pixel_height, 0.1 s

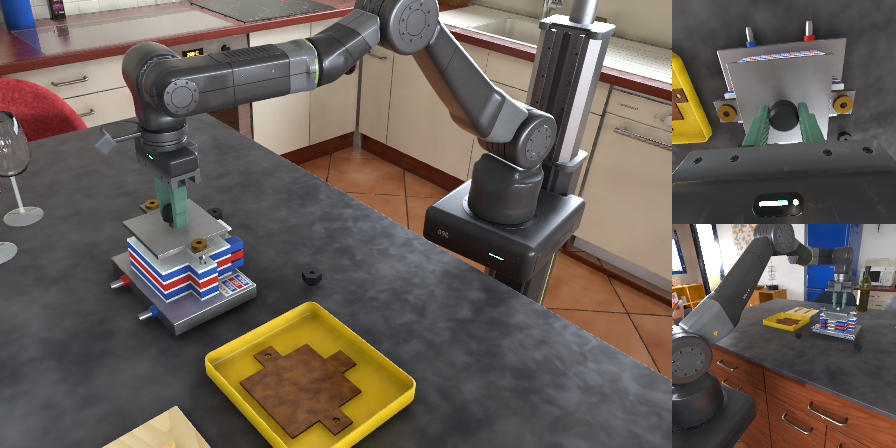R -238 487 789, 0 100 0, -67 0 75, 34. Base. Camera 628, 2 53 85, 100 -4 0

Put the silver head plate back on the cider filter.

R173213140500500500466 B500500500
